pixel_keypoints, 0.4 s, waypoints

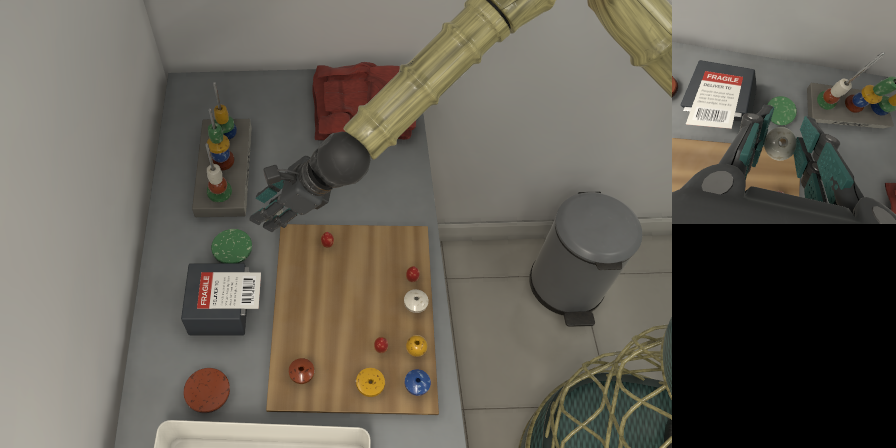R -125 -26 1292, -60 35 73, 17 -83 54, 38. Base. Camera 1234, -1 -55 -84

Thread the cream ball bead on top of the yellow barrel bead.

R455365521418419522425388519 B501500500
